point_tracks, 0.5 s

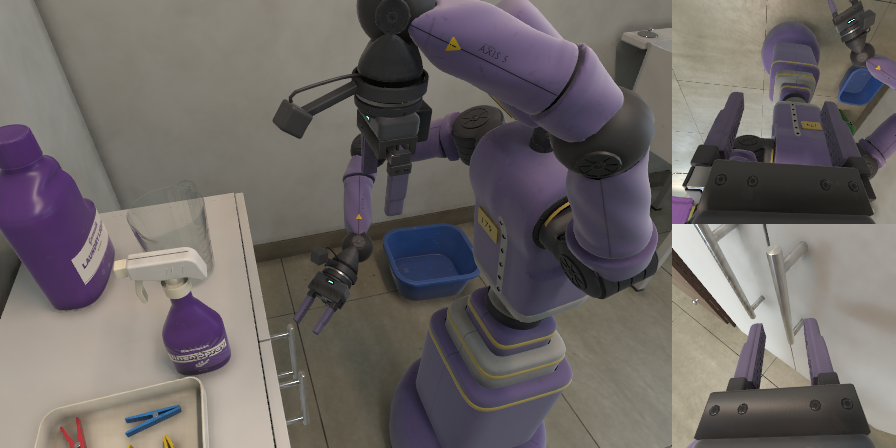R -51 184 809, -53 77 -35, -83 -37 42, 34. L 49 -45 471, 0 75 66, -27 -63 73, 68. Camera 1381, 0 -75 -66
0: (341.3, 269.1, 0.851)
1: (319.5, 327.8, 0.797)
2: (296.4, 314.3, 0.820)
10: (389.0, 73.8, 0.393)
11: (367.1, 160.2, 0.503)
12: (394.7, 205.8, 0.440)

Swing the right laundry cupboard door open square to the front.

0: (338.4, 274.2, 0.843)
1: (316.1, 333.8, 0.790)
2: (293.0, 320.0, 0.813)
10: (389.1, 73.8, 0.392)
11: (367.0, 160.2, 0.503)
12: (394.7, 205.9, 0.440)
